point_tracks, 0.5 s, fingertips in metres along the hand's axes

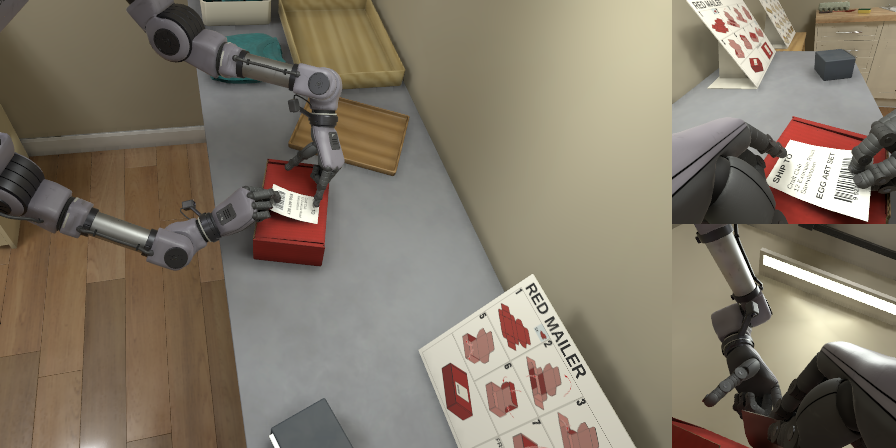R -138 -59 1110, 76 -15 63, 48 -53 -70, 0, tips 15 39 124, 21 50 126, 5 51 123, -12 43 56, -28 40 51. L -72 -92 1149, -54 68 51, -63 -72 29, 71, tips 15 12 123, 26 -105 125, 5 -44 74, -11 -40 66, -27 -38 60. Base. Camera 986, 12 -58 -80
0: (223.5, 203.2, 1.034)
1: (270.6, 199.1, 1.117)
2: (274.2, 194.0, 1.103)
3 thumb: (0.015, 0.039, 0.124)
4 index: (0.021, 0.050, 0.126)
5 middle: (0.005, 0.051, 0.123)
6 ring: (-0.012, 0.043, 0.056)
7 little: (-0.028, 0.040, 0.051)
10: (331.7, 143.2, 1.088)
11: (291.6, 169.2, 1.162)
12: (316.1, 196.9, 1.136)
13 thumb: (0.015, 0.012, 0.123)
14 index: (0.026, -0.105, 0.125)
15 middle: (0.005, -0.044, 0.074)
16 ring: (-0.011, -0.040, 0.066)
17 little: (-0.027, -0.038, 0.060)
base: (0.000, 0.000, 0.000)

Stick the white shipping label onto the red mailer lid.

0: (223.5, 203.5, 1.034)
1: (270.6, 199.4, 1.117)
2: (274.2, 194.3, 1.103)
3 thumb: (0.017, 0.049, 0.121)
4 index: (0.020, 0.044, 0.124)
5 middle: (0.005, 0.047, 0.121)
10: (329.0, 150.1, 1.105)
11: (289.6, 175.2, 1.179)
12: (313.8, 202.7, 1.152)
13 thumb: (0.015, 0.012, 0.124)
14 index: (0.026, -0.104, 0.125)
